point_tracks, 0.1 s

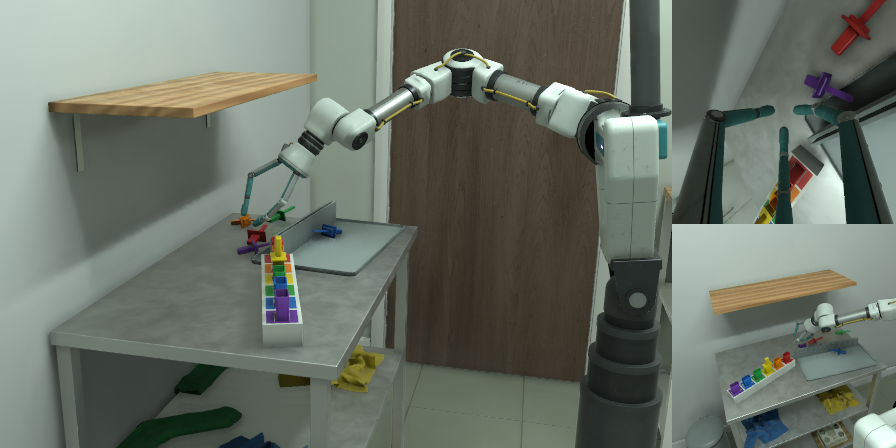R -192 -14 1764, -61 79 5, 79 61 7, 34, tips 0 -23 199, 20 12 200, -20 11 199. Base. Camera 567, 1 -96 -27
0: (283.9, 176.1, 1.758)
1: (243.3, 210.1, 1.762)
2: (261.6, 224.1, 1.765)
3: (0.000, -0.023, 0.199)
4: (0.020, 0.012, 0.200)
5: (-0.020, 0.011, 0.199)
base: (0.000, 0.000, 0.000)

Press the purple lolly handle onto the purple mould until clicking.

0: (275.0, 183.9, 1.798)
1: (235.8, 217.4, 1.805)
2: (254.1, 230.1, 1.818)
4: (0.020, 0.011, 0.199)
